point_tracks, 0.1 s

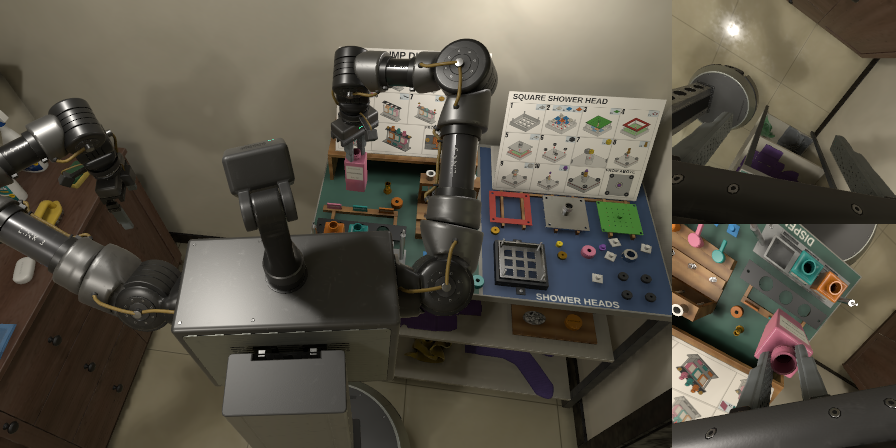R 49 -180 1240, 5 58 81, -78 53 -33, 26. L -493 -47 1169, 6 59 81, -17 -79 59, 110. Base. Camera 2057, -6 -59 -81
0: (353.6, 116.0, 1.143)
1: (361.4, 147.7, 1.248)
2: (347.4, 156.3, 1.233)
10: (106.8, 169.6, 1.072)
11: (130.5, 183.2, 1.207)
12: (126.3, 225.1, 1.131)
base: (0.000, 0.000, 0.000)

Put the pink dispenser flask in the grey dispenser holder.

0: (366.1, 129.5, 1.113)
1: (372.5, 161.5, 1.217)
2: (359.3, 170.0, 1.202)
10: (107.0, 169.5, 1.073)
11: (130.7, 183.1, 1.208)
12: (126.5, 225.0, 1.132)
